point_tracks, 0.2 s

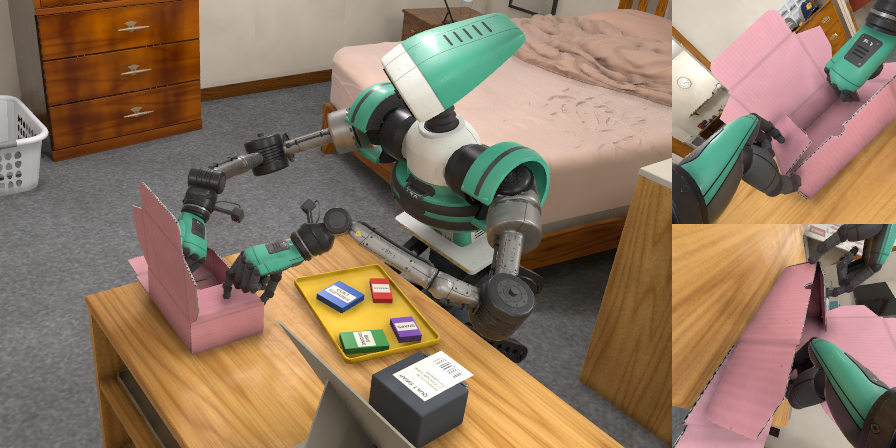R -336 114 1539, -62 78 12, 43 46 -78, 0, tips 7 40 122, 17 50 123, 6 45 59, -10 43 55, -22 41 51. L -168 132 1411, -40 85 36, 87 21 45, 37, tips 15 -11 125, 14 -82 126, 6 -43 69, -10 -40 61, -21 -39 56. Base. Camera 1717, 7 -87 -49
0: (204.9, 233.4, 1.525)
1: (168.1, 276.7, 1.547)
2: (170.7, 281.8, 1.531)
3: (0.007, 0.040, 0.122)
4: (0.017, 0.050, 0.123)
5: (0.006, 0.045, 0.059)
6: (-0.010, 0.043, 0.055)
7: (-0.022, 0.041, 0.051)
10: (268.2, 239.8, 1.369)
11: (258.6, 296.6, 1.424)
12: (230.5, 291.3, 1.399)
13: (0.015, -0.011, 0.125)
14: (0.014, -0.082, 0.126)
15: (0.006, -0.043, 0.069)
16: (-0.010, -0.040, 0.061)
17: (-0.021, -0.039, 0.056)
base: (0.000, 0.000, 0.000)

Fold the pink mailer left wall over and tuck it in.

0: (203.0, 243.5, 1.534)
1: (167.6, 286.8, 1.558)
2: (170.3, 292.1, 1.543)
3: (0.018, 0.067, 0.110)
4: (0.022, 0.027, 0.110)
5: (0.007, 0.045, 0.062)
6: (-0.010, 0.044, 0.055)
7: (-0.021, 0.041, 0.051)
10: (253.4, 244.5, 1.365)
11: (251.3, 300.0, 1.425)
12: (229.3, 298.5, 1.411)
13: (0.015, -0.018, 0.124)
14: (0.015, -0.079, 0.125)
15: (0.006, -0.043, 0.067)
16: (-0.010, -0.041, 0.060)
17: (-0.021, -0.040, 0.054)
base: (0.000, 0.000, 0.001)
